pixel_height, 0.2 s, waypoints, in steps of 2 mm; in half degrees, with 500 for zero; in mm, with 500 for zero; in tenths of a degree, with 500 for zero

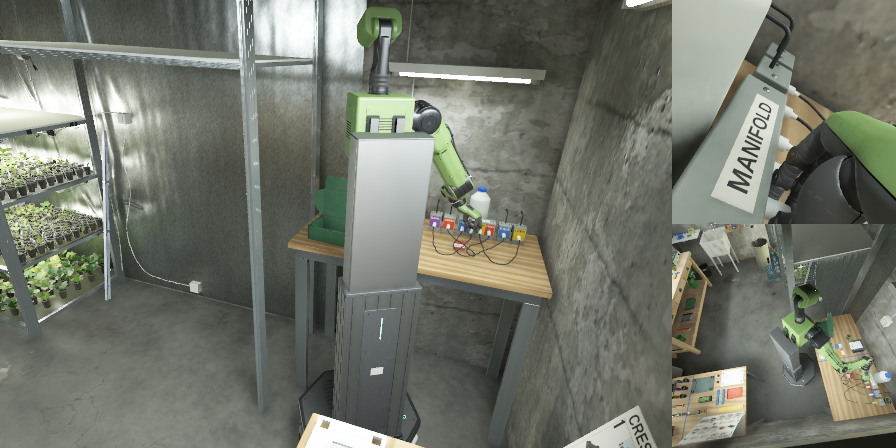R 660 761 1716, 10 100 -1, 89 -9 -45, 7, tips 12 35 124, 25 57 126, 5 57 125, -11 43 56. Base. Camera 1688, 2 40 92, 100 -4 0

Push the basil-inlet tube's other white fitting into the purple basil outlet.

R470227466503499501494t510545472i493474487m500478487r500500500 B500500501
